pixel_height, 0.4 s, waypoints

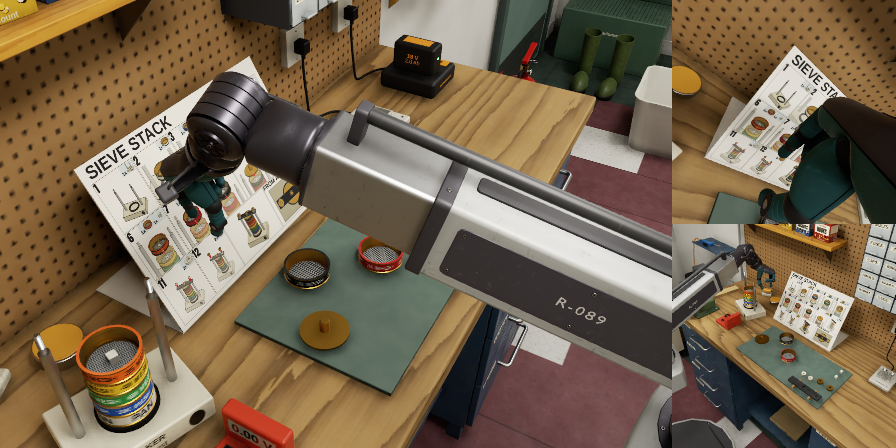R -174 537 658, 10 99 9, -71 1 71, 20, tips 15 18 122, 16 70 123, 6 36 87, -9 31 79, -18 32 70. Base. Camera 794, 0 64 77, 100 0 0

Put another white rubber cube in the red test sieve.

R253199226500494500490t500509499i500491499m500499498r500500498l501500499 B500500500
